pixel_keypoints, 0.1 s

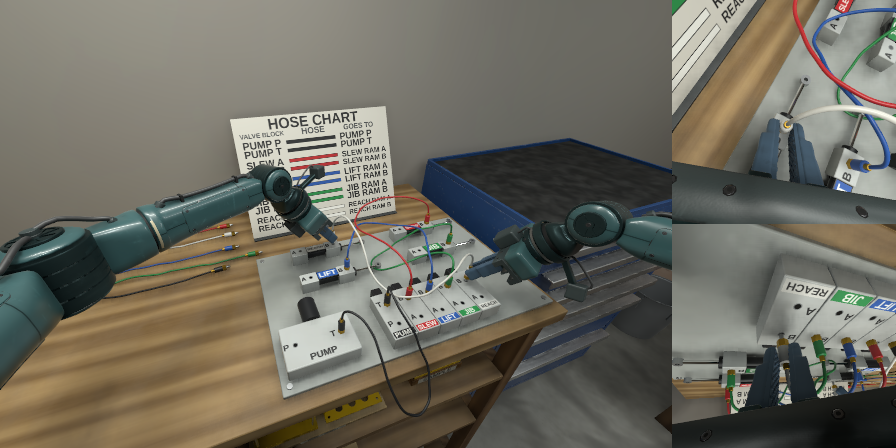R 272 91 567, -46 44 77, -64 44 -63, 11. L -16 26 668, 48 47 74, 58 46 -67, 11. Base. Head 0 34. Camera 1345, 0 -83 -56

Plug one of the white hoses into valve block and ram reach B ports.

R696536506638567499634574511 L462478504495520509489514498 B500500500
